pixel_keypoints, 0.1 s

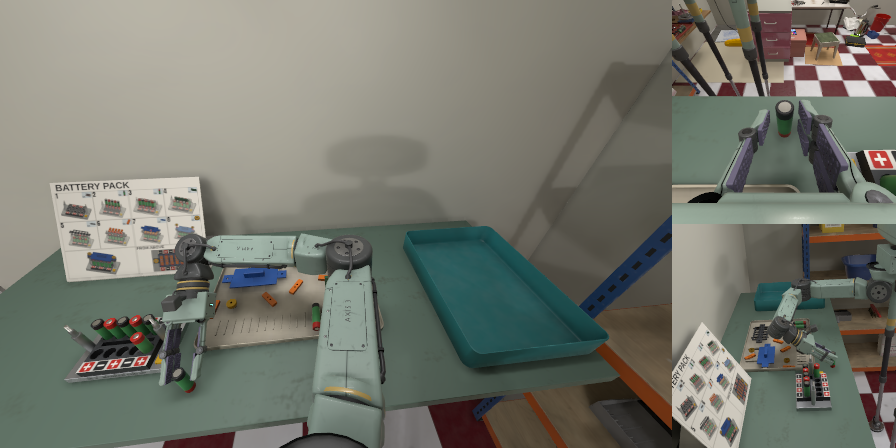R -306 293 460, 9 94 -34, -99 6 -8, 36. Base. Camera 560, 0 -81 -58

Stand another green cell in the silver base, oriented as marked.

R347624438361715490331719489
